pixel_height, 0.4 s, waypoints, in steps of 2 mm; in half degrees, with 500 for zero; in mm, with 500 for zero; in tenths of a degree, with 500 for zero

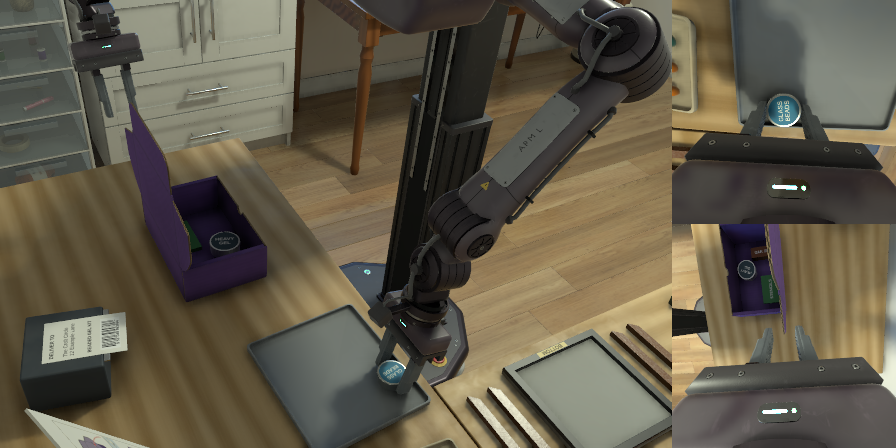R -339 592 1028, 21 93 -31, -87 4 -49, 31. L 146 804 642, -19 97 -11, -49 0 87, 49. Base. Camera 1623, 4 63 78, 100 -7 0

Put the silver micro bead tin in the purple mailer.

R120107515 L393371410500500500496 B500500500
